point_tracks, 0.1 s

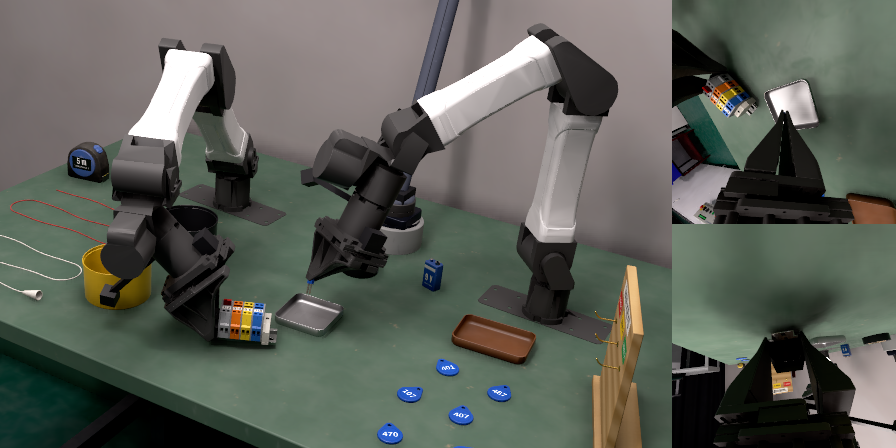R -178 141 1328, 62 71 34, 1 -43 90, 41. L -33 71 1387, -44 87 23, 76 22 61, 3. Camera 740, 8 -90 -44
0: (148.1, 264.3, 1.287)
1: (204.3, 336.2, 1.300)
2: (210.0, 312.8, 1.355)
10: (348.5, 199.9, 1.359)
11: (318.0, 273.6, 1.394)
12: (305.8, 270.6, 1.380)

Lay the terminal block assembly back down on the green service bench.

0: (148.0, 267.5, 1.290)
1: (205.0, 336.8, 1.307)
2: (209.9, 317.1, 1.353)
10: (348.6, 200.2, 1.360)
11: (317.4, 273.7, 1.394)
12: (306.7, 271.0, 1.382)
